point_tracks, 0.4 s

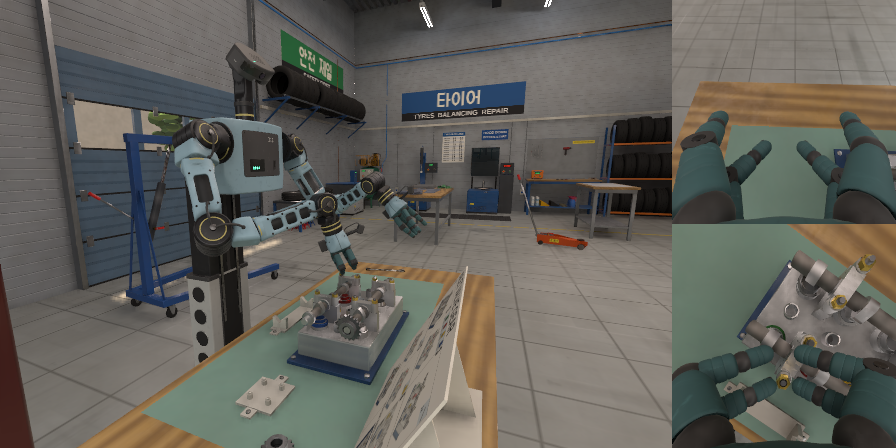R 38 146 1015, 34 91 22, 19 16 -97, 17, tips 19 -16 109, 19 16 109, -19 15 109, -19 -15 109. L 276 18 1159, 66 73 -14, -38 18 -91, 112, tips 19 66 131, 19 -66 131, -19 -22 132, -19 23 131. Base. Camera 463, -1 -99 -17
0: (334.0, 235.5, 0.989)
1: (346.4, 269.9, 1.033)
2: (349.2, 273.6, 0.997)
3: (0.019, -0.016, 0.109)
4: (0.019, 0.016, 0.109)
5: (-0.019, 0.015, 0.109)
6: (-0.019, -0.015, 0.109)
10: (391.7, 202.9, 1.176)
11: (412.3, 232.2, 1.100)
12: (418.8, 224.8, 1.219)
13: (0.019, 0.066, 0.131)
14: (0.019, -0.066, 0.131)
15: (-0.019, -0.022, 0.132)
16: (-0.019, 0.023, 0.131)
base: (0.000, 0.000, 0.000)

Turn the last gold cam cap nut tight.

0: (338.6, 236.1, 0.973)
1: (336.9, 269.1, 1.036)
2: (347.9, 269.9, 1.028)
3: (0.019, -0.015, 0.109)
4: (0.019, 0.015, 0.109)
10: (391.7, 203.0, 1.175)
11: (412.4, 232.4, 1.099)
12: (418.9, 224.9, 1.219)
13: (0.019, 0.066, 0.130)
